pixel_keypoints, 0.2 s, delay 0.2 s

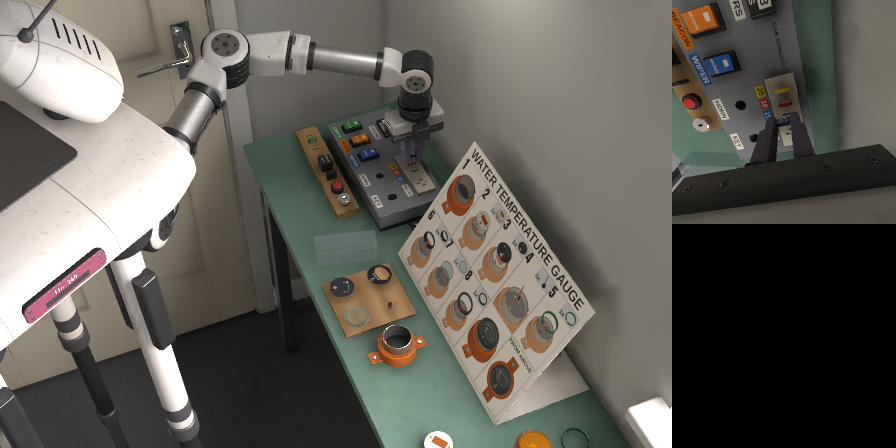R 159 -143 1986, 3 66 75, 93 -29 22, 18. Base. Camera 1514, -3 -65 -76

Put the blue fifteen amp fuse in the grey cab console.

R580341504574407505582403503 B500500500
